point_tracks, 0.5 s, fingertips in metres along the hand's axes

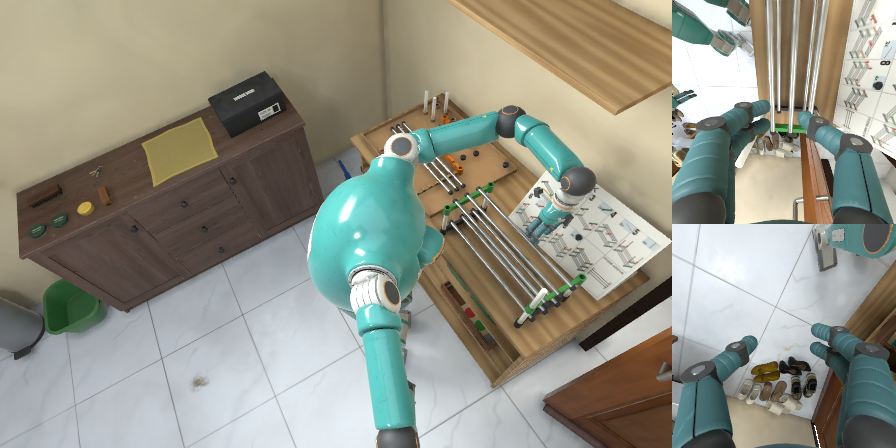R 225 607 1346, 14 51 85, 53 -76 37, 59, tips 0 -39 145, 12 37 146, -12 37 146. L 595 29 1139, 5 56 83, 91 -37 20, 30, tips 0 24 145, 12 -23 147, -12 -23 147. Base. Camera 2115, -14 -53 -84
0: (400.9, 395.5, 1.244)
1: (395.2, 411.2, 1.331)
2: (406.0, 389.6, 1.361)
3 thumb: (0.000, -0.039, 0.145)
4 index: (0.012, 0.037, 0.146)
5 middle: (-0.012, 0.037, 0.146)
10: (557.6, 208.5, 1.040)
11: (547.2, 229.7, 1.144)
12: (533.4, 236.2, 1.134)
13 thumb: (0.000, 0.024, 0.145)
14 index: (0.012, -0.023, 0.147)
15 middle: (-0.012, -0.023, 0.147)
base: (0.000, 0.000, 0.000)

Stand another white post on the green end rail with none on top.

0: (400.8, 395.5, 1.244)
1: (395.2, 411.3, 1.331)
2: (405.9, 389.5, 1.361)
4 index: (0.012, 0.038, 0.146)
5 middle: (-0.012, 0.038, 0.146)
10: (549.5, 176.5, 1.108)
11: (540.3, 199.3, 1.213)
12: (526.9, 204.9, 1.203)
